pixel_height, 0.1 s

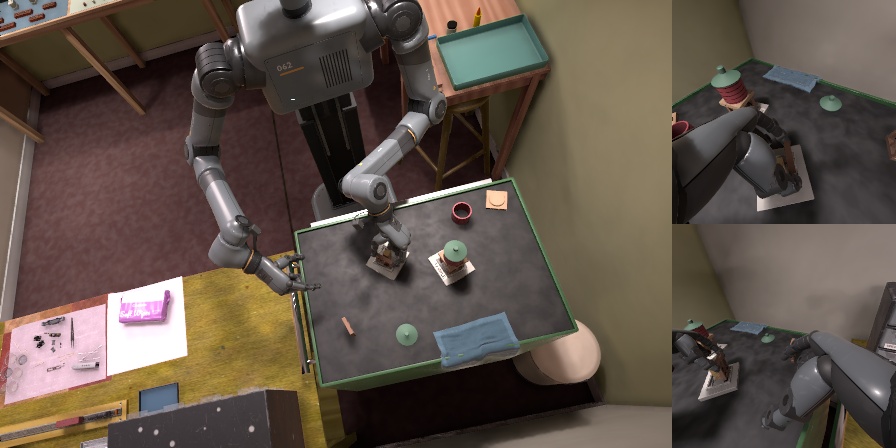R -256 1052 306, 64 71 30, 43 -1 -90, 55, tips 17 -2 124, 28 94 125, 6 44 75, -13 40 67. L -43 1094 352, -34 88 -33, -90 -21 37, 29, tips 17 -13 124, 26 -72 125, 6 -45 64, -14 -43 56. Base. Camera 1167, -15 91 38, 99 17 0

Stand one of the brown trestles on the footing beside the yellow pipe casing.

R306272116500500500499t500500500i500499500m500500501r500501500 L385256071496500493485t502488499i499511498m500500500r500500500 B500500500
